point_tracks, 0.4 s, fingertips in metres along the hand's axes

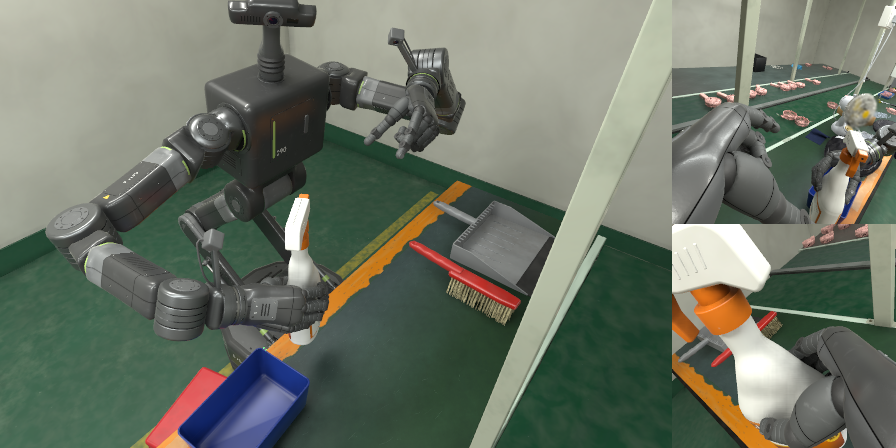R -59 109 760, 30 -9 95, 94 21 -27, 50, tips 15 14 125, 20 77 125, 3 80 126, -13 82 122, -27 83 110. L 86 -138 756, -66 75 1, -39 -35 85, 71, tips 15 12 123, 15 -105 123, 6 -43 74, -10 -40 66, -21 -39 60. Camera 774, -1 -78 -63
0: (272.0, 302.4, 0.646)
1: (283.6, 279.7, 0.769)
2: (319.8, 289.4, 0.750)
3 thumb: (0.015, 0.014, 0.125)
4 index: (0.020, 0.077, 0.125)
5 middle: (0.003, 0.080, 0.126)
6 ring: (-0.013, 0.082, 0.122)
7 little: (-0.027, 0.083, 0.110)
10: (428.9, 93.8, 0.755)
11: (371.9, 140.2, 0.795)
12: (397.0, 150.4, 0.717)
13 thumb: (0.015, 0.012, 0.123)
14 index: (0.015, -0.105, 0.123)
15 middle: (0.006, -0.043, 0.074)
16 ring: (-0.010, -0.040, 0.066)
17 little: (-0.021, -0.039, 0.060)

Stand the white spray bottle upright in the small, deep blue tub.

0: (226.9, 317.4, 0.618)
1: (268.6, 296.4, 0.733)
2: (292.3, 311.9, 0.706)
3 thumb: (0.019, 0.058, 0.109)
4 index: (0.020, 0.052, 0.119)
5 middle: (0.004, 0.065, 0.122)
6 ring: (-0.012, 0.075, 0.121)
10: (428.8, 93.8, 0.755)
11: (371.8, 140.2, 0.795)
12: (396.9, 150.4, 0.717)
13 thumb: (0.015, 0.012, 0.124)
15 middle: (0.006, -0.044, 0.074)
